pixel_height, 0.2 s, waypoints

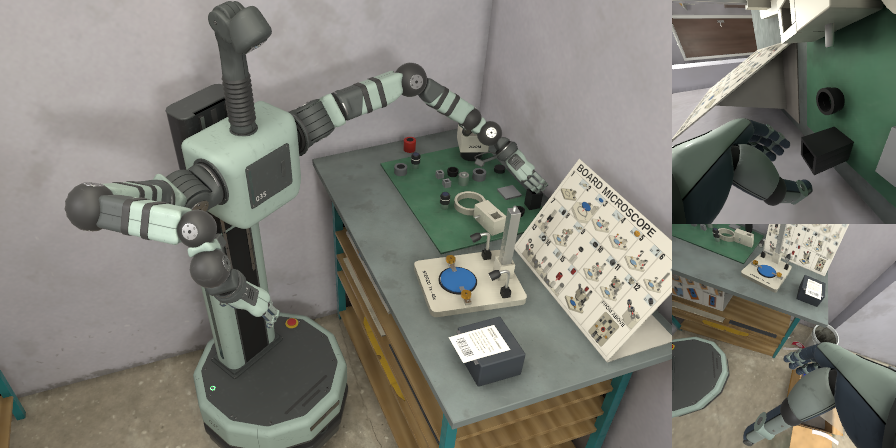R -214 955 885, -32 88 36, 93 35 -3, 81, tips 13 -10 103, 18 89 104, 3 90 105, -11 90 102. L 540 1120 1503, 69 71 15, -22 0 98, 46, tips 13 -10 104, 17 -68 105, 3 -69 105, -10 -69 102. Base. Camera 1209, -2 64 77, 100 4 0

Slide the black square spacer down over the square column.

R247308254500500500500t500500500i500500500m500500500r500500500 L533184085501500500501t500500500i500500500m500500500r500500500 B500500500
